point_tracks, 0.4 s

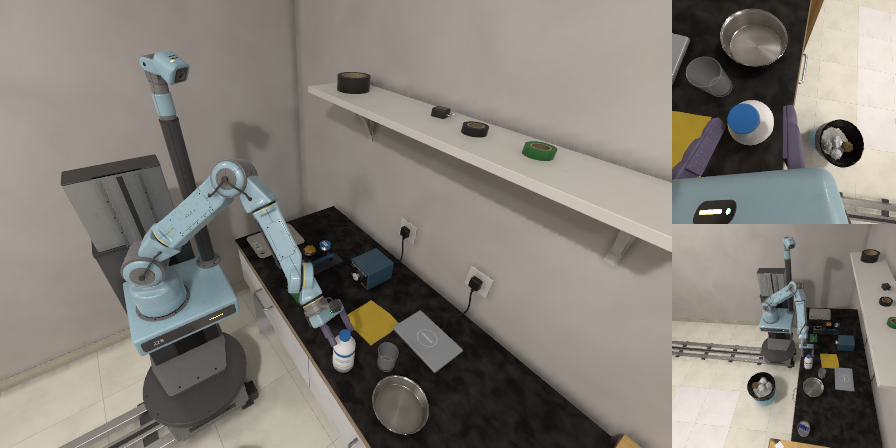R -6 317 859, 49 86 -13, -59 22 -78, 72. Camera 919, 2 -81 -59
0: (311.7, 299.9, 0.874)
1: (342.5, 331.1, 0.895)
2: (322.5, 348.3, 0.823)

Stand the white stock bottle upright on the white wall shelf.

0: (305.3, 307.5, 0.877)
1: (341.9, 331.9, 0.898)
2: (323.9, 353.0, 0.827)
